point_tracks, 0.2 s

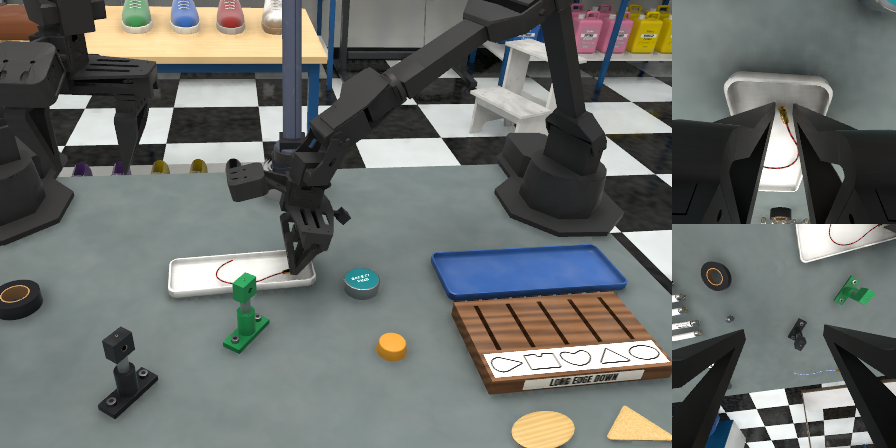R -250 -62 588, -5 85 53, 100 2 5, 66. L -62 57 819, -27 84 48, 21 54 -82, 15. Camera 514, 5 -84 -54
0: (65.4, 42.9, 0.524)
1: (45.8, 161.1, 0.585)
2: (132.1, 163.4, 0.590)
10: (312.3, 190.2, 0.761)
11: (293.3, 270.6, 0.804)
12: (289.7, 256.1, 0.833)

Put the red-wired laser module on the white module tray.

0: (65.0, 43.1, 0.524)
1: (45.8, 161.3, 0.585)
2: (132.0, 163.5, 0.590)
10: (313.0, 189.5, 0.761)
11: (294.8, 270.0, 0.805)
12: (291.1, 255.4, 0.833)
